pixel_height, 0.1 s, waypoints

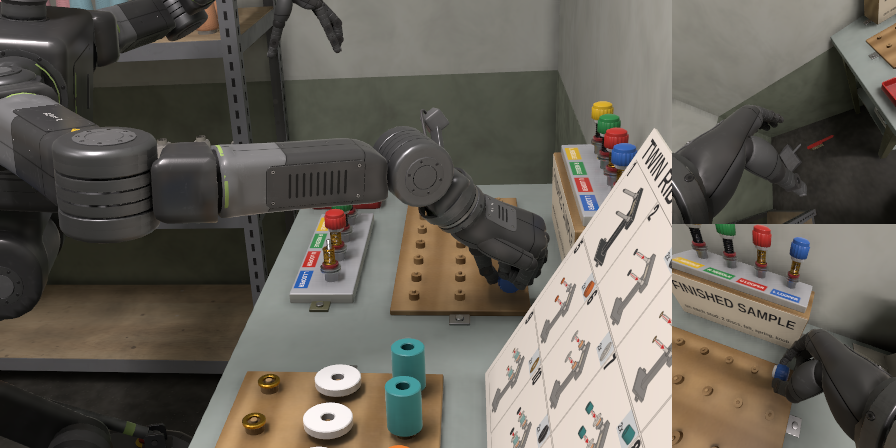R 173 470 927, 6 91 41, 99 1 -16, 12, tips 15 28 124, 16 65 125, 7 43 66, -10 40 58, -21 40 53. L -79 311 1562, 0 100 0, -99 0 -12, 96, tips 15 12 123, 21 -106 124, 4 -106 125, -13 -107 122, -28 -104 102. Base. Camera 508, -3 39 92, 100 7 0

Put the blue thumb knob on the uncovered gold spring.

R509272040463500506488t501510498i501490497m500500498r500500500l500501498 L303048196500500500500 B500500500
